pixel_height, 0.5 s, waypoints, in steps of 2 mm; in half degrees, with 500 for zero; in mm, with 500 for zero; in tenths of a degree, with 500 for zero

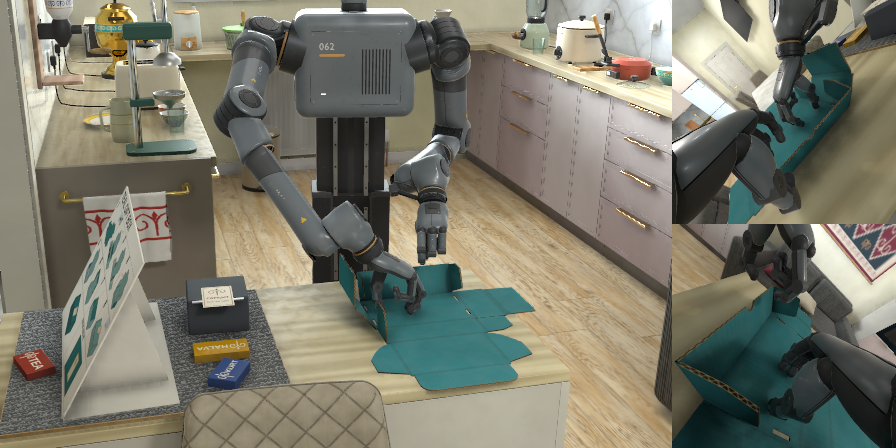R 124 787 1665, 1 100 -5, 99 -1 17, 43, tips 17 17 124, 26 77 125, 6 77 124, -13 40 67. L 199 742 1794, 1 98 -22, 5 22 97, 28, tips 17 -15 108, 27 -77 109, 6 -44 75, -13 -40 67. Base. Camera 1686, 0 34 94, 100 0 0

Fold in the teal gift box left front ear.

R394313441500500502506t502501501i501511501m500501500r500500500 L430279463500480500499t500500500i500500500m500500500r500500499 B500500500
